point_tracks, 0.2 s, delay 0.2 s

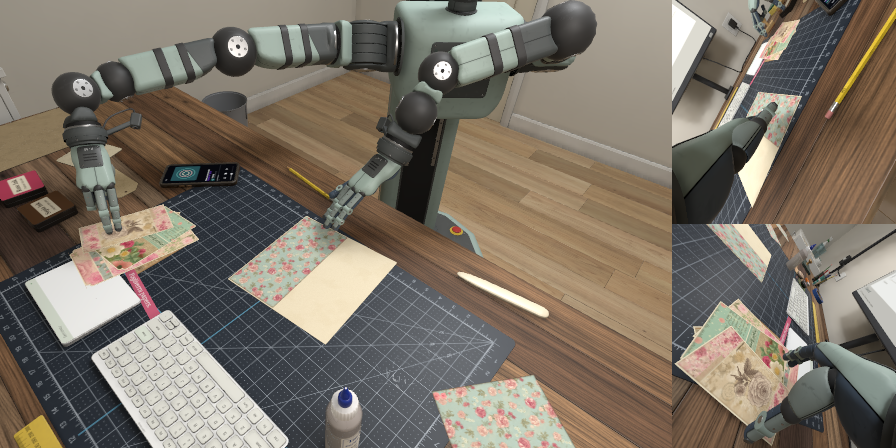R -398 -23 748, -11 80 59, 44 57 -69, 81, tips 13 -11 103, 20 89 104, 5 90 105, -8 33 56. L 53 -24 798, 3 77 63, 84 -37 41, 23, tips 47 -88 62, 22 -118 85, 3 -128 86, -15 -122 81. Camera 536, 2 -75 -66
0: (94.6, 148.5, 0.677)
1: (108.1, 195.0, 0.783)
2: (112.1, 226.2, 0.713)
3: (0.013, -0.011, 0.103)
4: (0.020, 0.089, 0.104)
5: (0.005, 0.090, 0.105)
6: (-0.008, 0.033, 0.056)
10: (364.2, 154.9, 0.721)
11: (372.3, 206.5, 0.806)
12: (353.9, 214.5, 0.789)
13: (0.047, -0.088, 0.062)
14: (0.022, -0.118, 0.085)
15: (0.003, -0.128, 0.086)
16: (-0.015, -0.122, 0.081)

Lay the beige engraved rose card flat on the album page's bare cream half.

0: (95.6, 151.4, 0.680)
1: (108.9, 197.6, 0.785)
2: (113.2, 228.6, 0.715)
3: (0.013, -0.010, 0.103)
10: (364.0, 156.6, 0.724)
11: (372.1, 207.9, 0.809)
12: (353.8, 215.9, 0.792)
13: (0.046, -0.088, 0.062)
14: (0.023, -0.120, 0.081)
16: (-0.014, -0.121, 0.082)
